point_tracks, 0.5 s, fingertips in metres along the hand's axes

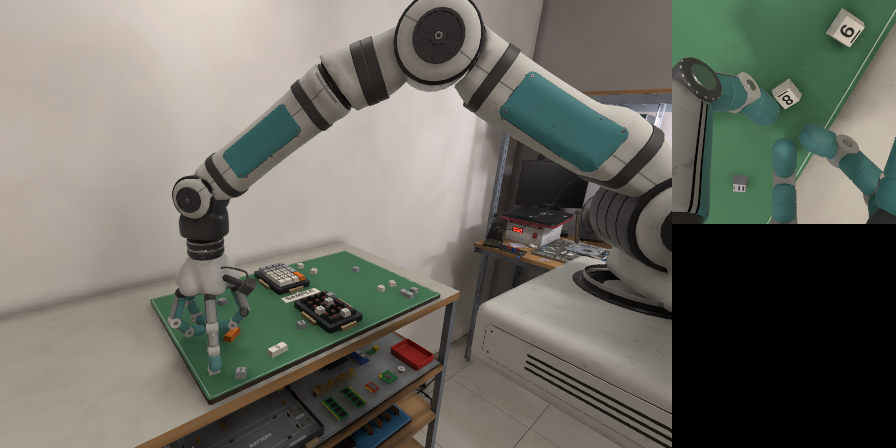R -228 194 628, -4 96 28, -100 -2 -8, 22, tips 0 -19 133, 113 -36 129, 11 15 132, -11 15 133, -113 -37 129. Base. Camera 415, 4 -96 -27
0: (206.5, 268.7, 0.595)
1: (222.4, 329.0, 0.630)
2: (198.9, 329.1, 0.627)
3 thumb: (0.000, -0.019, 0.133)
4 index: (0.113, -0.036, 0.129)
5 middle: (0.011, 0.015, 0.132)
6 ring: (-0.011, 0.015, 0.133)
7 little: (-0.113, -0.037, 0.129)
base: (0.000, 0.000, 0.000)

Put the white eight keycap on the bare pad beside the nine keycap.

0: (207.3, 280.8, 0.598)
1: (223.0, 340.2, 0.633)
2: (199.5, 340.3, 0.630)
6 ring: (-0.011, 0.016, 0.133)
